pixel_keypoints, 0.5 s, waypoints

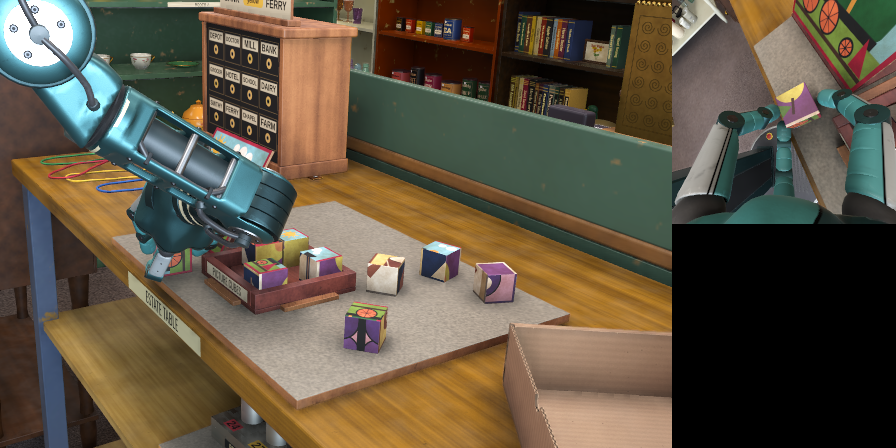R -222 37 992, -40 46 80, 72 69 -4, 37, tips 0 -14 152, 45 26 153, -12 7 152. Base. Camera 406, 4 -94 -33

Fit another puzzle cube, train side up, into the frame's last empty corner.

R346475500312527500333559500t500500500i489494500m501499500 B500500500
